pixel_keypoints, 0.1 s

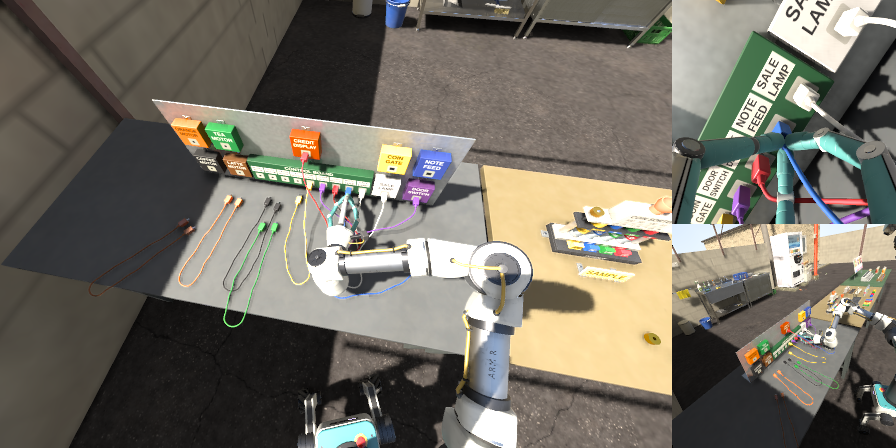R 38 -87 809, 17 -78 60, -3 60 80, 2, tips 0 -6 199, 5 4 199, -6 6 199. Base. Camera 754, 0 -46 -89

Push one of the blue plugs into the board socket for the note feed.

R506497508512450502511460512t500512496i483489492m515490493 B500500500
